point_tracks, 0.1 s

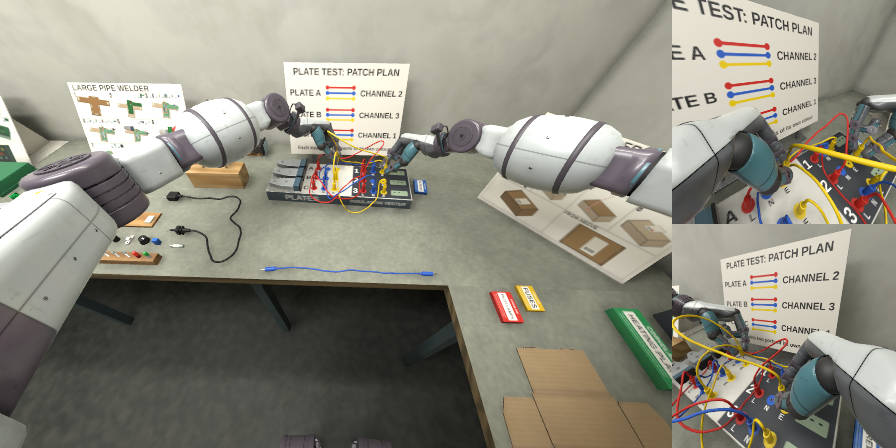R 174 -192 756, -61 57 55, -16 -77 62, 0, tips 22 43 153, 24 70 155, 9 56 79. L -2 -247 800, 55 72 43, -43 68 -59, 0, tips 21 -45 152, 24 -72 154, 9 -56 78. Base. Camera 1352, 0 -63 -78
0: (415.2, 138.6, 0.690)
1: (387.4, 168.0, 0.750)
2: (385.6, 164.4, 0.763)
3: (0.022, 0.043, 0.153)
4: (0.024, 0.070, 0.155)
5: (0.009, 0.056, 0.079)
10: (314.8, 123.3, 0.748)
11: (333.2, 155.3, 0.794)
12: (335.6, 152.5, 0.806)
13: (0.021, -0.045, 0.152)
14: (0.024, -0.072, 0.154)
15: (0.009, -0.056, 0.078)
base: (0.000, 0.000, 0.000)

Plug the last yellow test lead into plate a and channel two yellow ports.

0: (414.2, 141.9, 0.698)
1: (386.8, 170.7, 0.759)
2: (385.1, 167.0, 0.771)
3: (0.025, 0.059, 0.148)
4: (0.027, 0.054, 0.149)
5: (0.009, 0.056, 0.078)
10: (315.0, 126.9, 0.757)
11: (333.2, 158.3, 0.803)
12: (335.6, 155.5, 0.815)
13: (0.023, -0.059, 0.148)
14: (0.027, -0.059, 0.149)
